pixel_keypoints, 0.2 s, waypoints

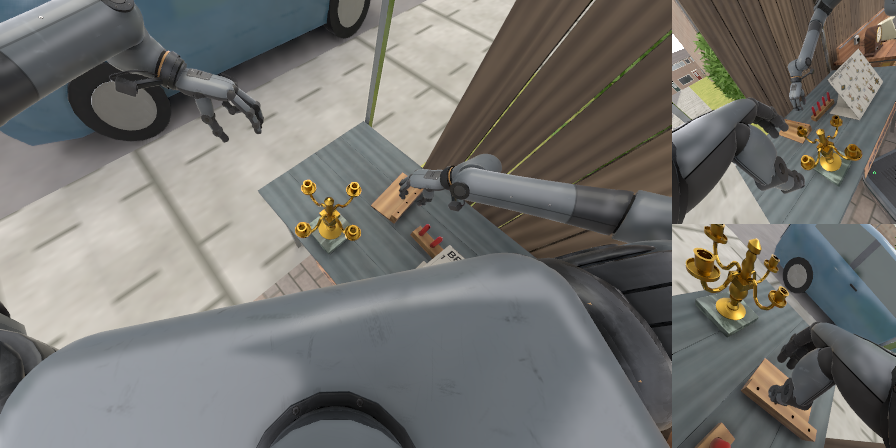R 249 -84 730, 0 42 91, -82 -52 24, 36, tips 17 20 123, 26 73 125, 6 73 124, -13 40 67. L -223 -217 520, 23 58 78, -96 25 10, 67, tips 17 -5 124, 27 -88 125, 6 -88 125, -13 -41 67. Base. Head -11 66. Camera 834, 0 -41 -91

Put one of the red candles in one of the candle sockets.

R603437523595472523581465516t500500500i500500500m500499500r500500499 L368275500386369501422350499t500500500i500500500m500500500r500500499 B500500500 E498500
